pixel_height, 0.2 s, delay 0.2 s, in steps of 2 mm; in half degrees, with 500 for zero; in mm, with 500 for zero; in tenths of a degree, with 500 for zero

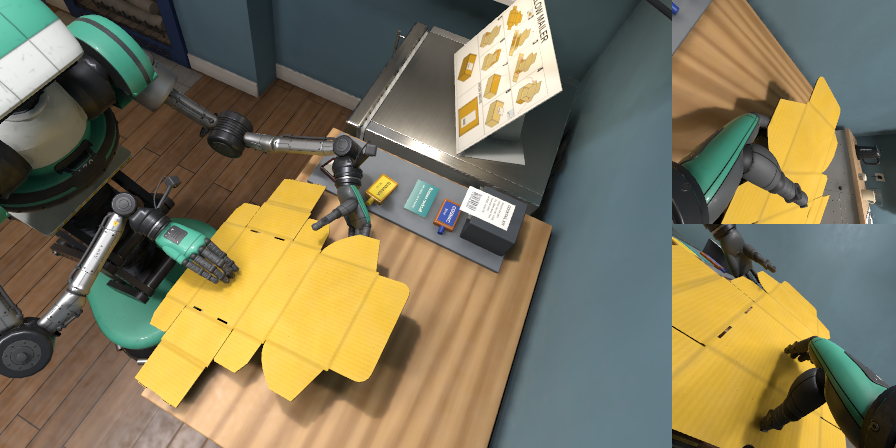R -218 870 365, 44 86 -25, 76 -51 -41, 96, tips 15 -13 123, 21 106 124, 4 106 126, -13 107 122, -28 104 102. L 52 766 373, -54 3 -84, -74 -49 46, 96, tips 15 12 123, 21 -106 124, 4 -106 125, -13 -107 122, -28 -104 102. Base. Camera 1724, 6 87 48, 100 -6 0

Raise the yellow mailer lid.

R216263427500500500500t500502501i500500500m500500500r500500500l500500500 L333249479500500500500t500500500i500500500m500500500 B500500500
